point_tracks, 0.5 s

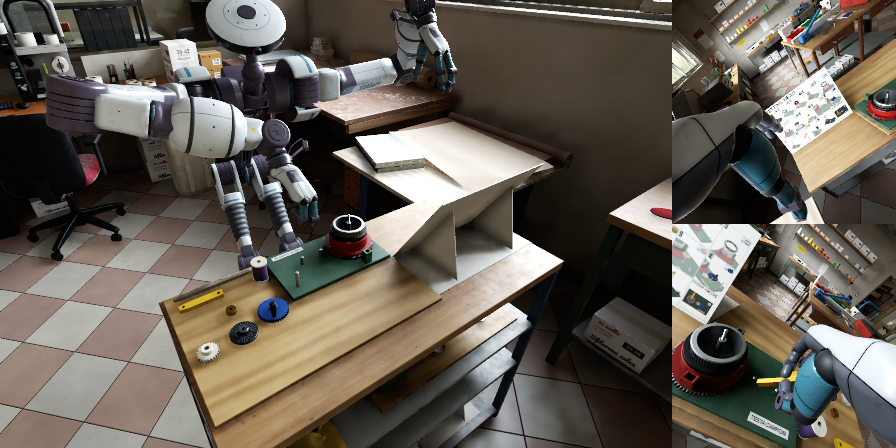R -90 3 1079, 1 87 49, 54 41 -73, 0, tips 24 44 133, 29 67 135, 9 56 78. L 306 -465 1264, 0 83 56, -49 -49 72, 119, tips 21 14 152, 30 -130 154, 6 -130 154. Base. Camera 746, 0 -83 -56
0: (300.3, 184.5, 1.020)
1: (300.9, 222.6, 1.086)
2: (304.4, 225.6, 1.071)
3: (0.024, 0.044, 0.133)
4: (0.029, 0.067, 0.135)
5: (0.009, 0.056, 0.078)
10: (433.8, 40.9, 1.197)
11: (414.9, 76.4, 1.314)
12: (443.2, 86.0, 1.214)
13: (0.021, 0.014, 0.152)
14: (0.030, -0.130, 0.154)
15: (0.006, -0.130, 0.154)
base: (0.000, 0.000, 0.000)

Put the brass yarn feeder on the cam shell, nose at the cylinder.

0: (337.2, 163.8, 1.088)
1: (323.0, 202.3, 1.127)
2: (326.7, 204.7, 1.112)
3: (0.025, 0.052, 0.130)
4: (0.029, 0.060, 0.131)
5: (0.009, 0.055, 0.079)
10: (433.7, 40.8, 1.197)
11: (414.8, 76.3, 1.315)
12: (443.1, 85.8, 1.214)
